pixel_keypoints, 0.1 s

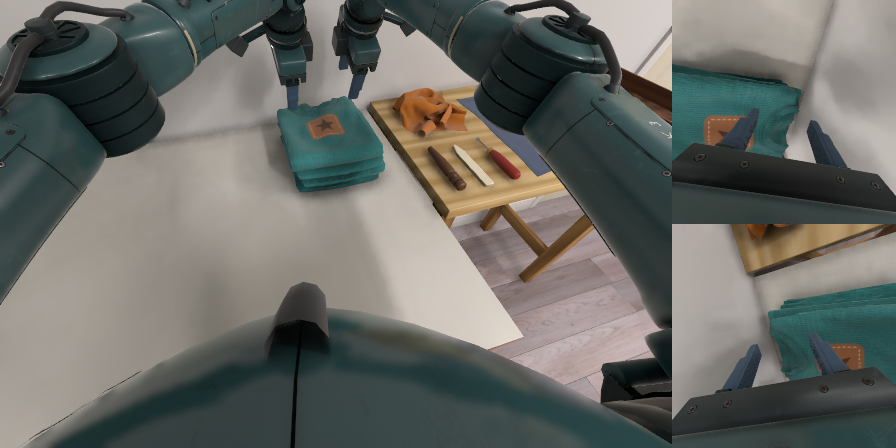R 28 -316 603, -13 26 96, 26 94 -22, 68. L -99 -283 580, -12 26 96, -26 -94 22, 68. Base. Head -6 52. Camera 1212, 0 -62 -78

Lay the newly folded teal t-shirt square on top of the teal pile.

R524203499505250499517307500 L449216498446264499457322500
